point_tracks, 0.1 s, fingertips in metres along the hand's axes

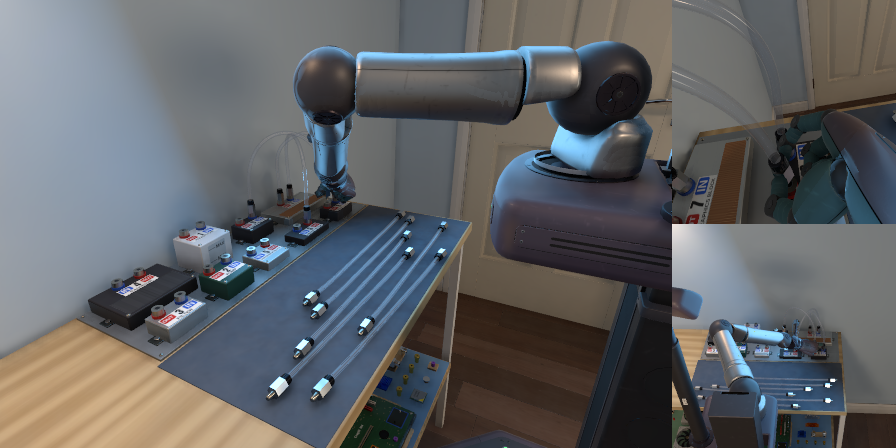R -27 -81 1131, -46 44 77, 76 -24 60, 5, tips 19 32 107, 24 59 109, 6 46 62, -10 43 56, -22 42 51. Base. Camera 451, -3 -91 -40
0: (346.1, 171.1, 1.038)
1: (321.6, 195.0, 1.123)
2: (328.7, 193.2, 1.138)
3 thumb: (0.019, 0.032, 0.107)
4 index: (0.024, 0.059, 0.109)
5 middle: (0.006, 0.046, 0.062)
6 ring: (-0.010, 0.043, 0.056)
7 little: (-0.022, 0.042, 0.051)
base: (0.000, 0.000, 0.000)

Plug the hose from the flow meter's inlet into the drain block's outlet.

0: (346.1, 171.1, 1.038)
1: (322.4, 194.8, 1.125)
2: (328.0, 193.4, 1.137)
3 thumb: (0.022, 0.044, 0.100)
4 index: (0.021, 0.045, 0.100)
7 little: (-0.022, 0.042, 0.050)
